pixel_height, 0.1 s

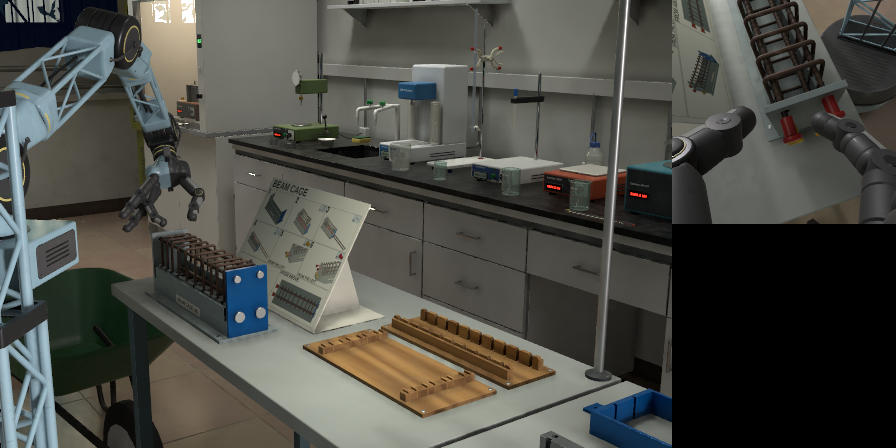R -400 450 2034, 25 70 -67, -96 12 -24, 49, tips 0 -38 176, 30 124 157, 0 35 178, -30 123 159. Base. Camera 621, 0 23 97, 100 0 0

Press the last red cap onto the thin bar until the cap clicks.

R175213177521523487501t500499500i500500499m500500500r500502498 B500500500
